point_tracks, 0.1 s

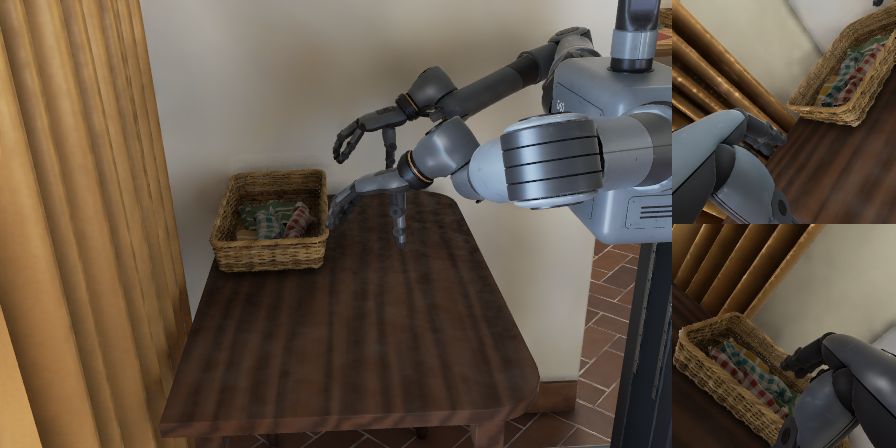R 63 -138 1495, -27 89 38, -96 -20 -21, 96, tips 17 -13 122, 29 102 125, 6 107 125, -18 107 121. L 59 8 1174, -17 88 45, 88 34 -33, 96, tips 17 12 122, 29 -105 124, 6 -107 125, -18 -107 121. Base. Camera 648, -4 -92 -40
0: (379.4, 108.7, 1.450)
1: (388.2, 166.1, 1.507)
2: (338.3, 154.6, 1.482)
3: (0.017, -0.013, 0.122)
4: (0.029, 0.102, 0.125)
5: (0.006, 0.107, 0.125)
6: (-0.018, 0.107, 0.121)
10: (382.5, 163.7, 1.121)
11: (399.4, 238.8, 1.155)
12: (339.2, 216.2, 1.194)
13: (0.017, 0.012, 0.122)
14: (0.029, -0.105, 0.124)
15: (0.006, -0.107, 0.125)
16: (-0.018, -0.107, 0.121)
base: (0.000, 0.000, 0.000)

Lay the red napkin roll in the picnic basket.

0: (381.7, 109.3, 1.449)
1: (389.9, 167.0, 1.506)
2: (340.2, 154.9, 1.481)
3: (0.017, -0.012, 0.122)
4: (0.029, 0.106, 0.123)
10: (384.7, 165.2, 1.113)
11: (401.7, 240.9, 1.147)
12: (341.1, 218.0, 1.186)
13: (0.017, 0.013, 0.122)
14: (0.029, -0.106, 0.124)
16: (-0.018, -0.107, 0.122)
base: (0.000, 0.000, 0.001)
